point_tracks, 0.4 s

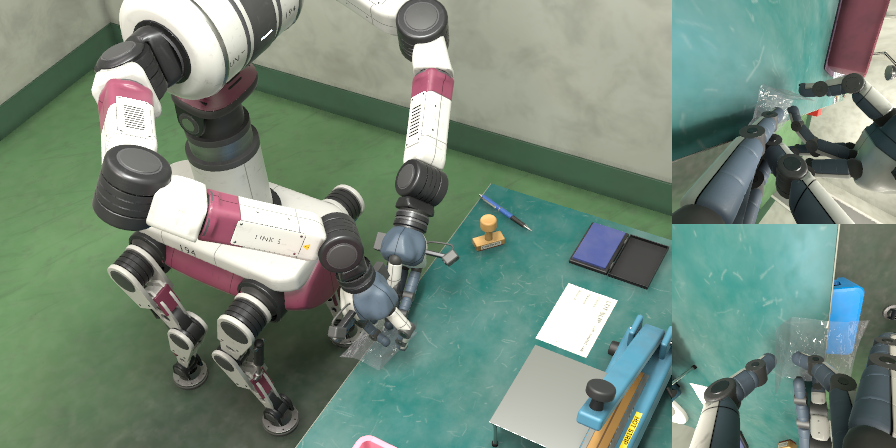R 94 194 1561, 39 71 58, -77 -10 63, 17, tips 0 -18 145, 23 100 132, 0 17 147, -23 102 129. L 88 150 1603, -27 95 -17, -31 -25 -92, 0, tips 0 -21 143, 23 -9 156, 0 -30 158, -23 -9 156. Camera 1268, -12 -71 -69
0: (364.4, 291.1, 1.491)
1: (399.9, 341.2, 1.549)
2: (382.2, 337.3, 1.573)
3: (0.000, -0.018, 0.145)
4: (0.023, 0.100, 0.132)
5: (0.000, 0.017, 0.147)
6: (-0.023, 0.102, 0.129)
10: (404.2, 243.7, 1.623)
11: (384.8, 309.2, 1.594)
12: (387.8, 311.1, 1.612)
13: (0.000, -0.021, 0.143)
14: (0.023, -0.009, 0.156)
15: (0.000, -0.030, 0.158)
16: (-0.023, -0.009, 0.156)

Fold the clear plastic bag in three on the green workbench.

0: (373.7, 293.0, 1.482)
1: (402.4, 343.6, 1.548)
2: (384.6, 336.9, 1.570)
4: (0.023, 0.103, 0.128)
6: (-0.023, 0.102, 0.130)
10: (404.4, 243.7, 1.623)
11: (384.9, 309.2, 1.594)
12: (387.9, 311.1, 1.612)
13: (0.000, -0.038, 0.131)
14: (0.023, -0.009, 0.155)
15: (0.000, 0.026, 0.139)
16: (-0.023, -0.009, 0.155)
